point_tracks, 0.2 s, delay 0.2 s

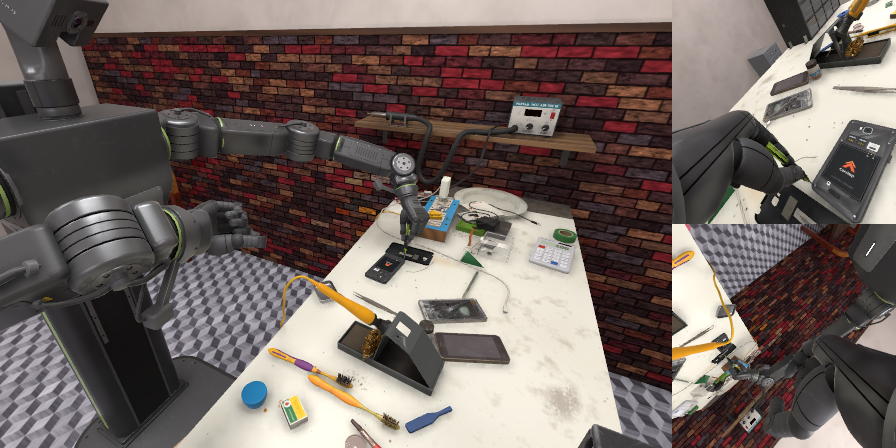R -102 18 472, 89 1 47, -46 -15 88, 16, tips 14 20 91, 14 59 92, 5 37 62, -8 34 56, -18 33 50. L 199 41 927, -12 93 34, -48 -36 80, 0, tips 17 -29 104, 14 -45 106, 5 -38 53, -8 -34 48, -17 -32 45. Camera 558, 0 -88 -48
0: (167.5, 236.4, 0.416)
1: (266.2, 238.5, 0.456)
2: (259.4, 233.8, 0.487)
3: (0.014, 0.020, 0.091)
4: (0.014, 0.059, 0.092)
5: (0.005, 0.037, 0.062)
6: (-0.008, 0.034, 0.056)
7: (-0.018, 0.033, 0.050)
10: (415.6, 196.4, 0.885)
11: (404.4, 236.5, 0.935)
12: (409.2, 239.3, 0.919)
13: (0.017, -0.029, 0.104)
14: (0.014, -0.045, 0.106)
15: (0.005, -0.038, 0.053)
16: (-0.008, -0.034, 0.048)
17: (-0.017, -0.032, 0.045)

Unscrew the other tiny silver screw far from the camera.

0: (167.4, 236.1, 0.416)
1: (266.0, 238.1, 0.456)
2: (259.3, 233.5, 0.487)
3: (0.014, 0.019, 0.091)
4: (0.015, 0.059, 0.092)
5: (0.005, 0.036, 0.062)
6: (-0.008, 0.034, 0.055)
10: (408.8, 195.5, 0.894)
11: (401.9, 237.1, 0.934)
12: (409.1, 238.2, 0.926)
13: (0.016, -0.049, 0.096)
14: (0.018, -0.025, 0.096)
